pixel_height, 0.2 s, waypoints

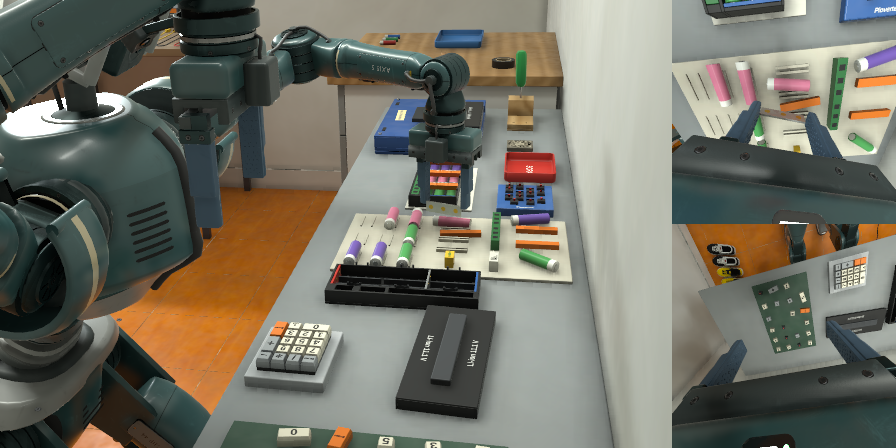R -101 250 680, 0 100 0, 22 0 98, 110. L 162 507 1285, 1 100 1, 87 -1 -50, 61. Base. Camera 577, -2 39 92, 100 4 0

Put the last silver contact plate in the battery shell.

R232186327 L432207069500531501490 B500500500
